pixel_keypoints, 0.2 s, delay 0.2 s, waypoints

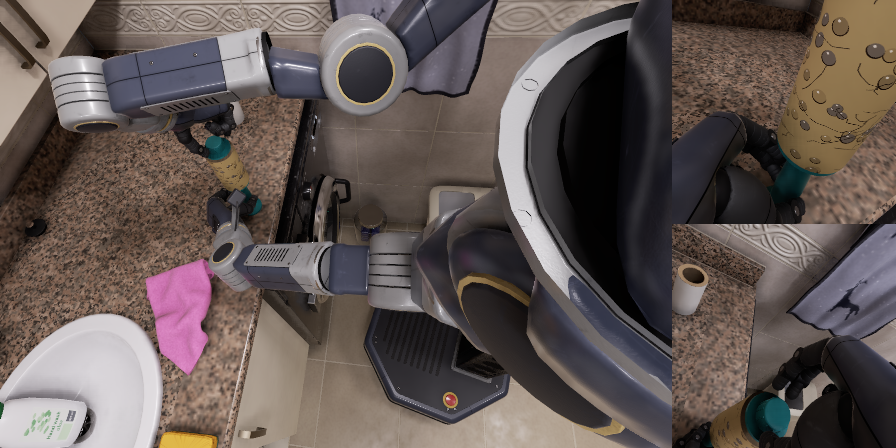R -214 -147 633, 9 44 89, 47 -81 36, 38, tips 15 20 124, 24 73 126, 6 73 125, -10 40 66, -22 39 60. L -199 -59 800, 34 -40 85, 93 29 -23, 19, tips 15 -29 124, 24 -63 125, 6 -64 125, -10 -43 56, -22 -42 51. Base. Camera 1595, -9 -45 -89

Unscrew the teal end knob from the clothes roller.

R344295502370386508381364495t500512500i500492499m500488500r500500499l501500499 L377490505416462506405458502t498471489i498513495m499514495r500500500l500500500 B500500500
